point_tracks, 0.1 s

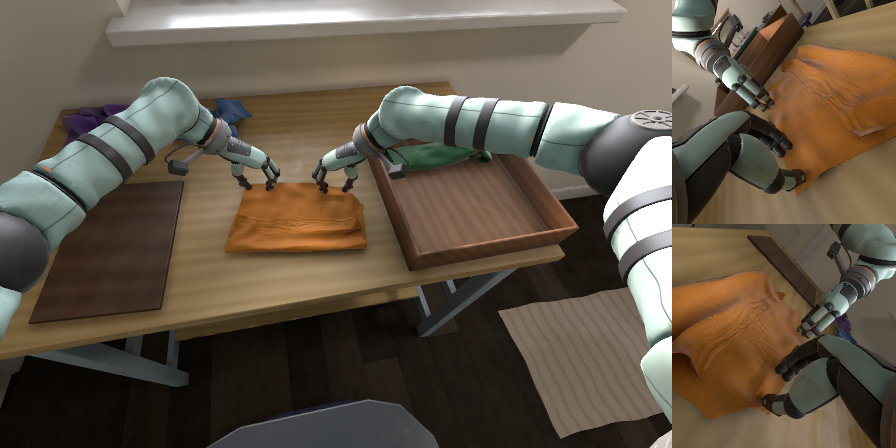R -2 -75 619, -7 54 84, -100 -6 -4, 28, tips 12 19 104, 18 59 105, 3 59 105. L -159 -79 613, -2 54 84, -100 6 -6, 27, tips 12 -20 104, 18 -60 105, 3 -59 105. Base. Camera 491, 5 -54 -84
0: (338.6, 141.9, 0.518)
1: (345.5, 187.4, 0.620)
2: (322.5, 185.9, 0.618)
3: (0.012, 0.019, 0.104)
4: (0.018, 0.059, 0.105)
5: (0.003, 0.059, 0.105)
10: (243.2, 138.9, 0.512)
11: (245.5, 184.9, 0.611)
12: (268.8, 183.8, 0.614)
13: (0.012, -0.020, 0.104)
14: (0.018, -0.060, 0.105)
15: (0.003, -0.059, 0.105)
base: (0.000, 0.000, 0.000)

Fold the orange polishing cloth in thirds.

0: (338.6, 143.4, 0.522)
1: (345.3, 188.5, 0.623)
2: (322.7, 187.0, 0.621)
3: (0.014, 0.020, 0.105)
10: (243.7, 140.4, 0.515)
11: (245.7, 186.1, 0.614)
12: (269.6, 184.9, 0.617)
13: (0.014, -0.018, 0.105)
14: (0.018, -0.059, 0.105)
